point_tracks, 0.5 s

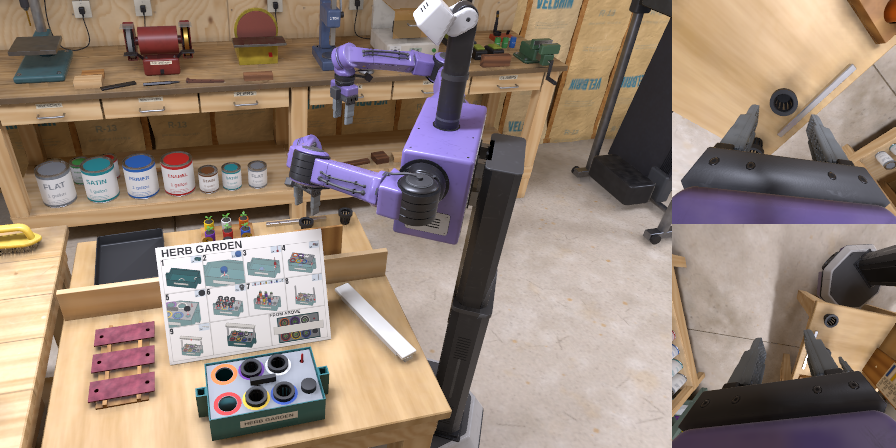R 23 -365 1943, -4 81 58, 59 49 -64, 54. L -96 -60 1861, -4 81 58, -70 -44 56, 68. Base. Camera 1152, 4 -81 -59
0: (343.5, 82.6, 1.873)
1: (335.4, 112.2, 1.967)
2: (348.4, 120.2, 1.919)
10: (306.0, 173.1, 1.791)
11: (296.8, 199.1, 1.886)
12: (314.8, 210.4, 1.836)
base: (0.000, 0.000, 0.000)

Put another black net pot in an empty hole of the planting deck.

0: (343.6, 82.6, 1.873)
1: (335.5, 112.1, 1.967)
2: (348.4, 120.2, 1.919)
10: (306.0, 177.0, 1.799)
11: (296.7, 202.6, 1.894)
12: (314.6, 214.0, 1.845)
